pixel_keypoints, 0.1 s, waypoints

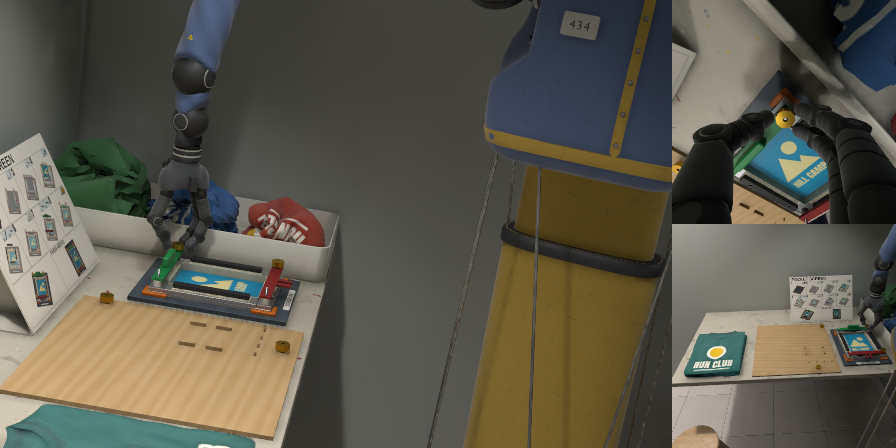R -341 33 2298, -14 95 28, 82 -4 56, 25, tips 0 -24 177, 15 23 178, -15 23 178. Camera 803, 15 -95 -28

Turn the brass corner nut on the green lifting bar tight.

R349443500341525497345518502t500500500i500500500m500499500
